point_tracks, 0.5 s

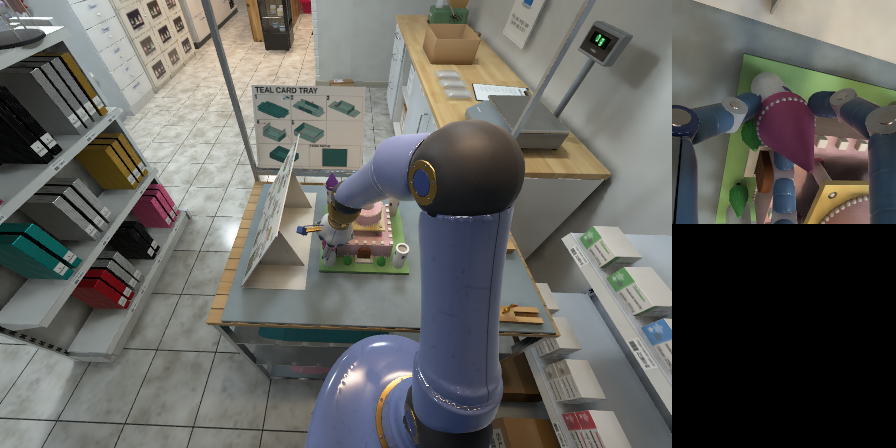R -19 59 783, -18 46 87, 29 -82 50, 41, tips 0 -28 146, 25 15 146, -25 15 146. Base. Camera 756, 0 -64 -77
0: (336.3, 224.6, 0.678)
1: (325.3, 252.6, 0.768)
2: (331.6, 234.5, 0.798)
3: (0.000, -0.028, 0.146)
4: (0.025, 0.015, 0.146)
5: (-0.025, 0.015, 0.146)
base: (0.000, 0.000, 0.000)

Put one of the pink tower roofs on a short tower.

0: (336.2, 224.9, 0.680)
1: (324.7, 254.7, 0.766)
2: (332.2, 233.2, 0.802)
3: (0.000, -0.035, 0.146)
4: (0.031, 0.018, 0.146)
5: (-0.030, 0.018, 0.146)
